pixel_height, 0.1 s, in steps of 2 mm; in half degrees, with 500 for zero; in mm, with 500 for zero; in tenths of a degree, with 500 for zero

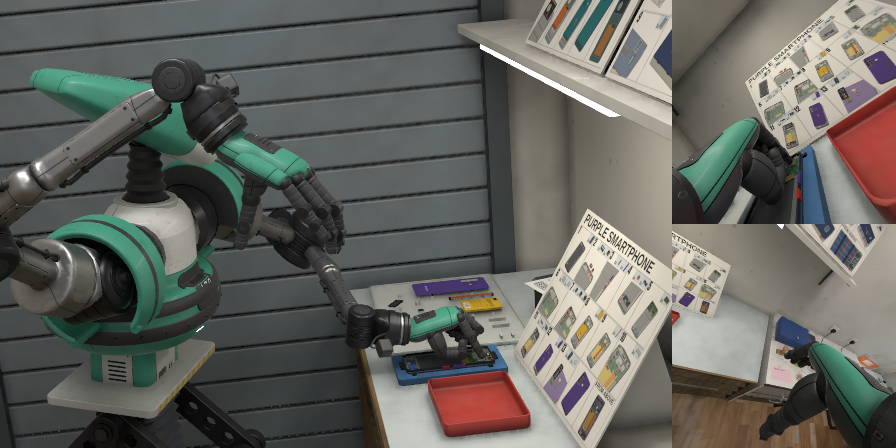R -88 349 1201, 0 100 0, 97 0 -25, 96, tips 15 -12 123, 21 106 124, 4 106 125, -13 107 122, -28 104 102. L 190 770 1804, 68 73 4, -73 68 -6, 0, tips 21 -44 80, 17 -48 125, 6 -44 75, -10 -40 66, -22 -39 60. Base. Camera 1650, -2 27 96, 100 9 0

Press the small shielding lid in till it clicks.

R287239650 L478353440t500500500i500500500m500500500r500500500l500500500 B500500500
